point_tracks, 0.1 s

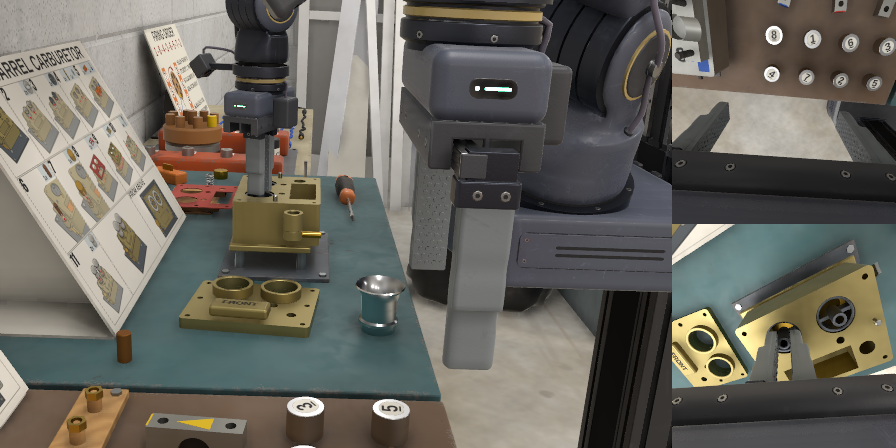R -99 -53 963, -4 95 30, 35 -26 90, 12. L 56 32 377, -4 95 30, -3 -30 95, 110. Base. Camera 1128, 5 -95 -30
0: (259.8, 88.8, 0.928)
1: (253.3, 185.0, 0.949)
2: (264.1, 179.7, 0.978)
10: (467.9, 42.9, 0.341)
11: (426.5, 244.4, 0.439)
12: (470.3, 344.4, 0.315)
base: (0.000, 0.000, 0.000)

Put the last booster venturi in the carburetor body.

0: (259.6, 89.3, 0.928)
1: (250.3, 186.7, 0.943)
2: (266.2, 178.9, 0.985)
10: (467.5, 43.1, 0.342)
11: (426.3, 244.6, 0.439)
12: (470.0, 344.4, 0.315)
